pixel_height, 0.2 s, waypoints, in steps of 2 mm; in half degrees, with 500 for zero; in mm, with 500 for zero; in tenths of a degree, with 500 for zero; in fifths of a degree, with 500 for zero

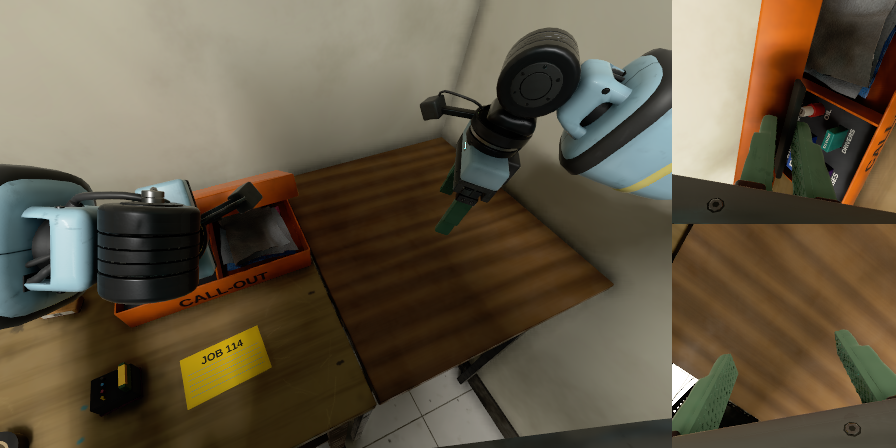R 174 336 334, -16 98 5, 30 0 95, 80. L -208 328 289, -30 65 70, 25 76 -60, 14. Base. Head -6 49. Camera 1304, 0 75 66, 100 0 0

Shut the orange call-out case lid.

R446205484 L196234481504500502499 B500500500
